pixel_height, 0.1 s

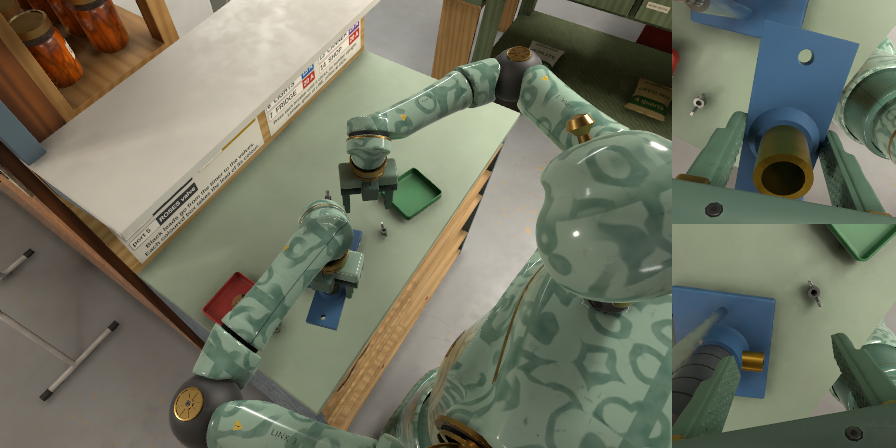R 26 790 536, 0 100 0, 100 1 9, 74. L -47 776 340, -1 100 -1, 96 0 -27, 58. Base. Camera 942, -4 85 53, 100 5 0

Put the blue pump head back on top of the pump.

R380209109500486499500 L335256199501501500490 B500500500
